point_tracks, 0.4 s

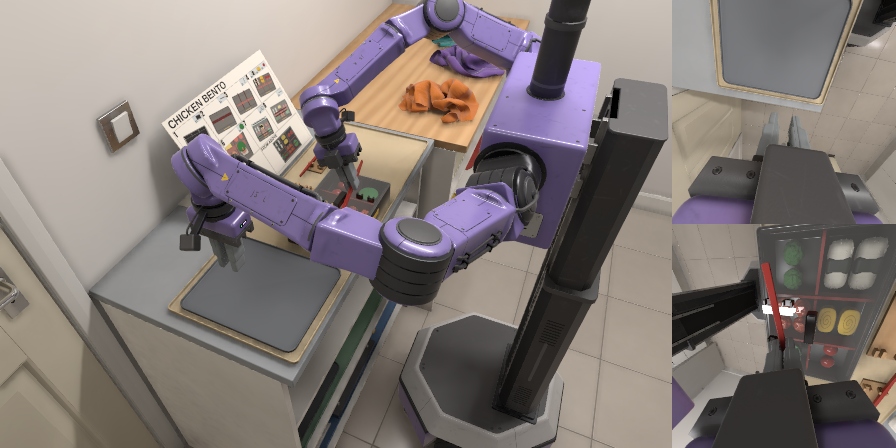R 38 -97 1155, 35 73 58, -90 9 43, 7. L -187 64 864, 4 72 69, 90 27 -34, 18. Base. Camera 850, -4 -72 -69
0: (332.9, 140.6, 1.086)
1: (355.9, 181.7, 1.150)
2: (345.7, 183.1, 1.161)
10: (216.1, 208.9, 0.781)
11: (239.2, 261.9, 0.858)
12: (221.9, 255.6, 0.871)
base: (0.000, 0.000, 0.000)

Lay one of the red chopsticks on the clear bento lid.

0: (334.9, 144.3, 1.083)
1: (356.2, 187.6, 1.141)
2: (349.1, 187.9, 1.152)
10: (216.2, 208.7, 0.782)
11: (239.3, 261.7, 0.858)
12: (222.0, 255.4, 0.871)
